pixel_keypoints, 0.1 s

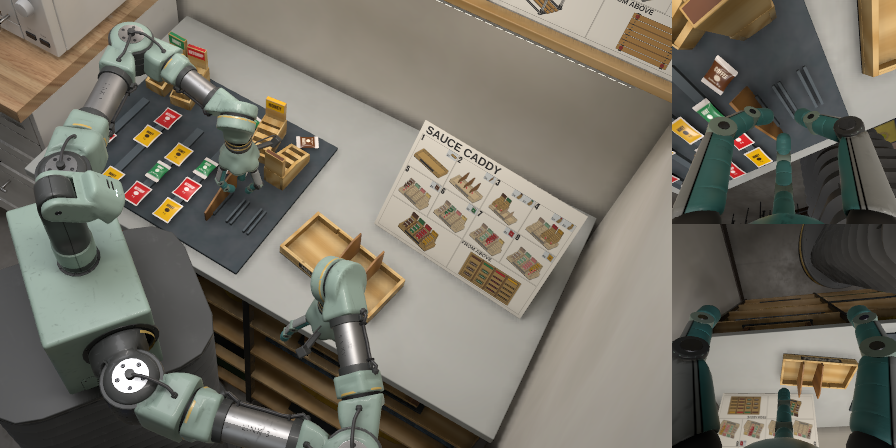R -16 225 1450, -9 54 84, -42 -78 46, 142, tips 0 -82 147, 71 41 147, -71 41 147. L -225 -94 1779, -8 54 84, 84 49 -24, 28, tips 0 22 147, 19 -11 147, -19 -11 147. Base. Camera 1575, 9 -54 -84

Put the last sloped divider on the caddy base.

R496632500508728500474620500 L383378506393432506376418505t500500500i500500500m500500499 B500500500
